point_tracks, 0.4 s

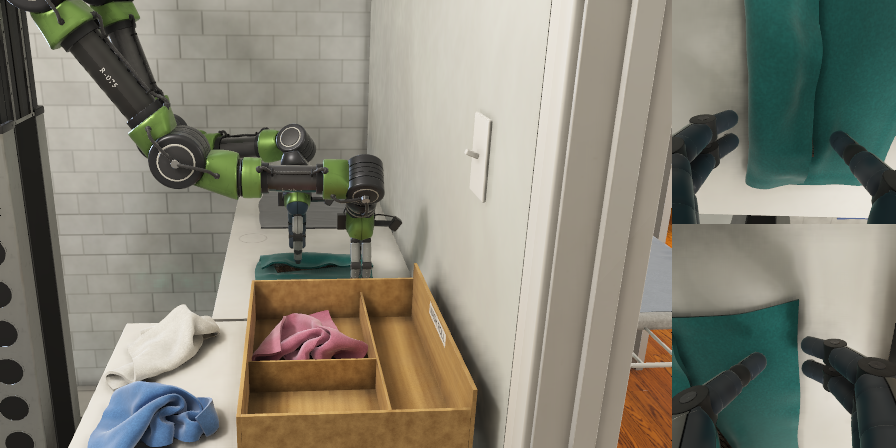R 46 105 1438, -1 94 33, 7 33 -94, 30, tips 0 -24 145, 12 23 147, -12 23 147. L -86 56 1550, -1 96 29, 7 29 -95, 81, tips 0 50 145, 12 -48 147, -12 -48 147. Base. Camera 602, 1 -95 -32
0: (358.7, 218.8, 1.398)
1: (356.0, 268.5, 1.462)
2: (358.4, 278.1, 1.414)
3: (0.000, -0.024, 0.145)
4: (0.012, 0.023, 0.147)
5: (-0.012, 0.023, 0.147)
10: (296.2, 196.1, 1.514)
11: (297.0, 255.4, 1.501)
12: (296.3, 240.7, 1.598)
13: (0.000, 0.050, 0.145)
14: (0.012, -0.048, 0.147)
15: (-0.012, -0.048, 0.147)
base: (0.000, 0.000, 0.000)

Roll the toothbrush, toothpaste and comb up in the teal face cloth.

0: (358.7, 218.8, 1.399)
1: (356.1, 268.5, 1.462)
2: (358.4, 278.1, 1.414)
3: (0.000, -0.025, 0.145)
5: (-0.012, 0.024, 0.147)
10: (285.7, 198.9, 1.515)
11: (286.3, 258.1, 1.502)
12: (286.2, 243.3, 1.598)
